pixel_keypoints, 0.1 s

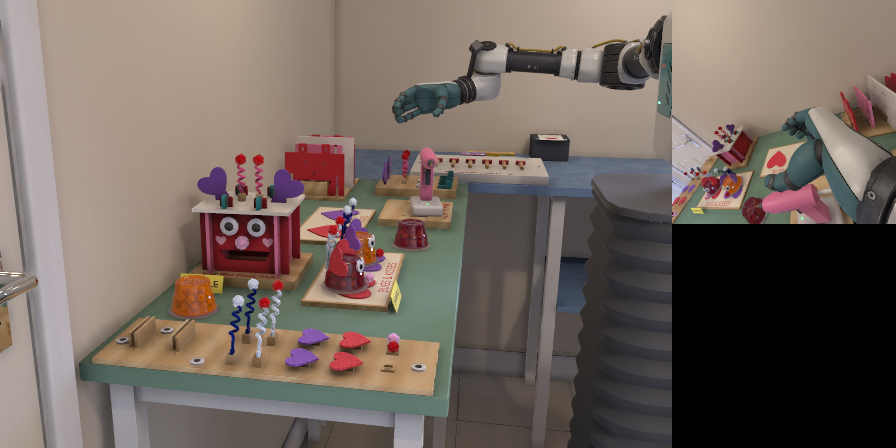R 184 -258 1631, -40 59 -70, -91 -19 36, 76, tips 15 1 124, 21 92 125, 4 92 125, -12 92 121, -28 94 108. Base. Camera 434, 0 -96 -27

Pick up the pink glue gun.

R602325526604357524568346523t501501501i500500500m500499500r500500500l500500500 B500500500
